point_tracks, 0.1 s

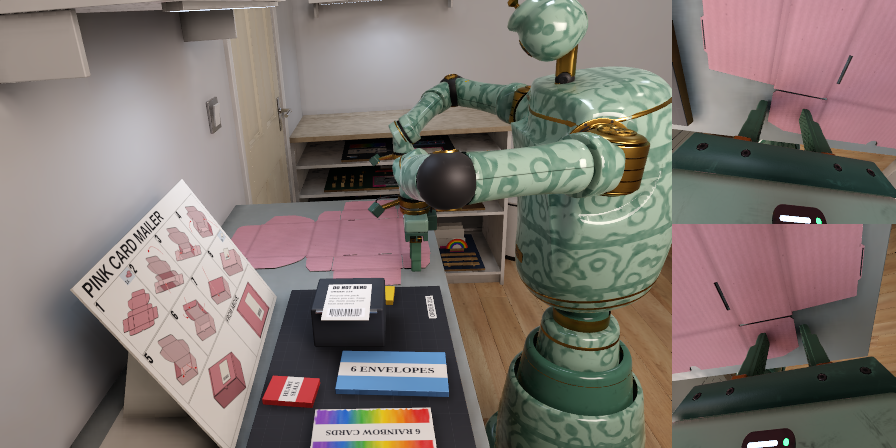R 196 -49 1503, 7 94 32, 7 -33 94, 44. L 175 78 1193, 7 90 43, 7 -43 90, 46. Base. Camera 546, -7 -92 -37
0: (404.5, 163.2, 1.464)
1: (406.3, 209.0, 1.472)
2: (405.0, 202.1, 1.533)
10: (413.9, 208.9, 1.141)
11: (413.5, 251.3, 1.222)
12: (415.3, 266.0, 1.163)
base: (0.000, 0.000, 0.000)

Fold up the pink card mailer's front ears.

0: (404.7, 164.2, 1.459)
1: (406.7, 210.2, 1.467)
2: (405.3, 203.2, 1.528)
10: (414.4, 208.2, 1.148)
11: (414.0, 250.0, 1.230)
12: (415.9, 264.6, 1.172)
